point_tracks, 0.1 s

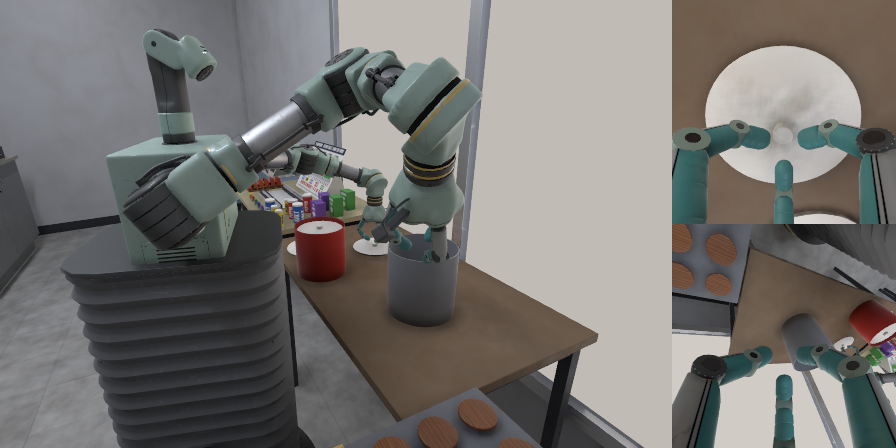R 130 31 556, 12 64 76, -29 -71 64, 28, tips 0 -22 146, 19 11 147, -19 11 147. L 150 65 1429, 3 94 34, 25 33 -91, 30, tips 0 23 133, 20 -11 133, -20 -12 133. Base. Camera 589, -3 -94 -34
0: (425.5, 187.0, 0.465)
1: (427.5, 255.2, 0.540)
2: (413.7, 231.8, 0.571)
3: (0.000, -0.022, 0.146)
4: (0.019, 0.011, 0.147)
5: (-0.019, 0.011, 0.147)
10: (373.6, 210.5, 1.388)
11: (375.5, 242.0, 1.407)
12: (371.1, 237.3, 1.452)
13: (0.000, 0.023, 0.133)
14: (0.020, -0.011, 0.133)
15: (-0.020, -0.012, 0.133)
base: (0.000, 0.000, 0.000)

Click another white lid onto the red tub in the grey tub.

0: (425.2, 186.8, 0.465)
1: (427.3, 255.2, 0.540)
2: (413.4, 231.5, 0.572)
10: (373.9, 211.4, 1.391)
11: (376.1, 242.7, 1.410)
12: (371.5, 238.0, 1.455)
13: (0.000, 0.022, 0.132)
14: (0.019, -0.012, 0.133)
15: (-0.020, -0.012, 0.132)
